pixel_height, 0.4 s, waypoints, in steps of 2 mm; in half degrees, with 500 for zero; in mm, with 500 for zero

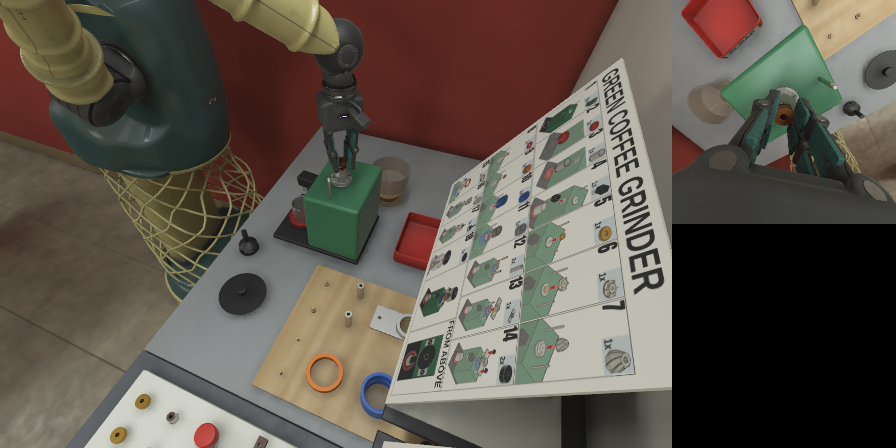R 2 475 614, 1 100 0, -96 1 -27, 22. Camera 1491, -1 75 66, 100 2 0

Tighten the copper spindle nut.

R339157508501594501478
